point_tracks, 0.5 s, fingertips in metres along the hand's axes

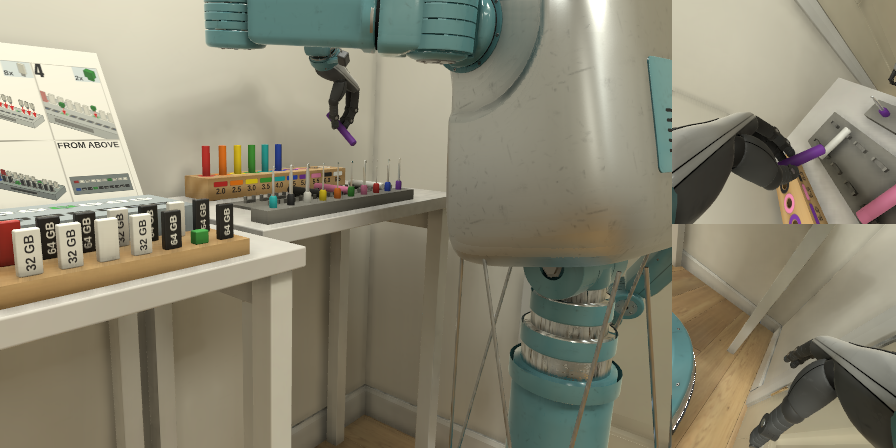R 521 327 1195, -3 98 20, -61 -17 78, 96, tips 15 -12 123, 21 106 124, 4 106 125. L 7 -226 1167, -14 93 35, -63 19 -76, 11, tips 15 -34 124, 24 -60 125, 6 -60 125. Base. Camera 962, 2 -98 -19
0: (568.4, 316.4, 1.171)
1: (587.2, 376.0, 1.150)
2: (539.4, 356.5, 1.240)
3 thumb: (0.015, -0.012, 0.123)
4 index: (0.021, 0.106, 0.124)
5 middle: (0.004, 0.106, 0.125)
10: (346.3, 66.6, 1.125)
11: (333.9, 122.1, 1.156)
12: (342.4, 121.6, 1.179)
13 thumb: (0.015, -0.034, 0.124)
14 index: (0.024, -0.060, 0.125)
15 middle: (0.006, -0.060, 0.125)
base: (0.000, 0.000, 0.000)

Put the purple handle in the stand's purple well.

0: (568.4, 316.4, 1.171)
1: (587.3, 376.0, 1.150)
2: (539.4, 356.5, 1.240)
10: (333.7, 68.1, 1.130)
11: (307.2, 115.2, 1.180)
12: (312.7, 115.3, 1.196)
13 thumb: (0.016, -0.044, 0.121)
14 index: (0.023, -0.057, 0.124)
15 middle: (0.006, -0.055, 0.123)
